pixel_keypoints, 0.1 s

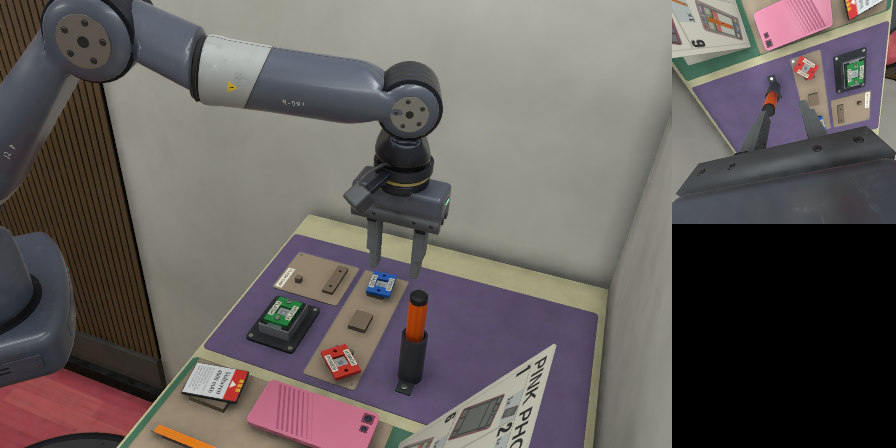R 77 49 807, -1 83 56, -92 -23 32, 44. Base. Camera 714, 1 -82 -57

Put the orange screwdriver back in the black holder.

R544426496561556496515538496
